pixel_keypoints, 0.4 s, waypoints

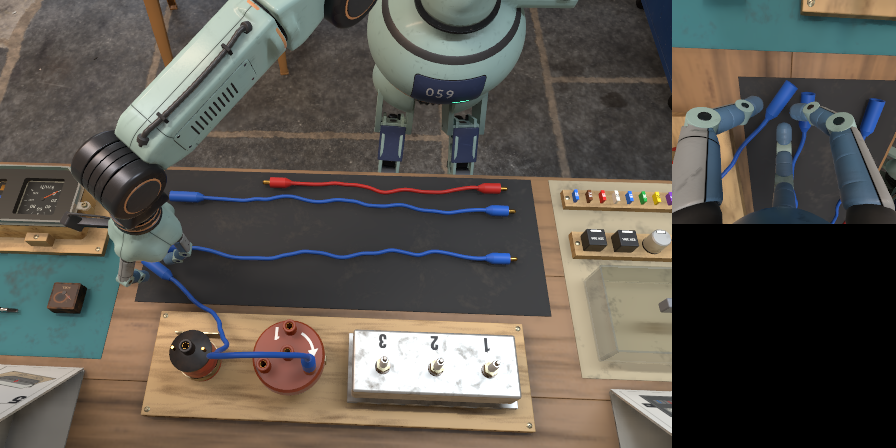R -271 50 798, -14 41 90, 50 -75 42, 28, tips 0 -34 147, 14 8 147, -13 8 147. Base. Camera 772, -1 -46 -89

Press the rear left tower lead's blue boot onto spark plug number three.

R308500506314564506332532504t500500500i498499499m501499500 B500500500
